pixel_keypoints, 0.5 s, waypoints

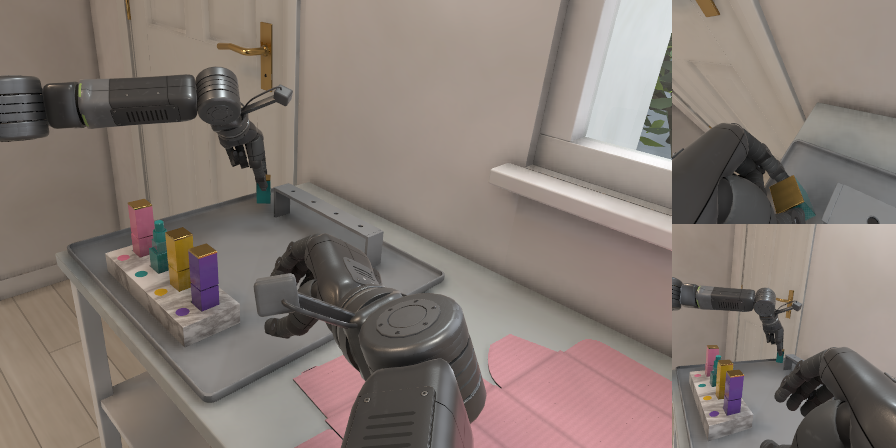R -55 75 551, -58 40 71, 13 -82 56, 36, tips 15 21 124, 21 72 125, 4 72 125, -12 73 122, -28 75 109. L -140 -85 1070, 21 87 45, 7 44 -89, 11, tips 15 -29 124, 15 -64 125, 7 -44 64, -10 -41 57, -21 -41 52. Base. Camera 472, 5 -90 -44

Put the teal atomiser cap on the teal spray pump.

R515548499437654497449571502t500500500i500500500m500500500r500500500l500500500 L375321392392426392397420384t502476491i504522491m499499499r499497498l500499499 B500500500
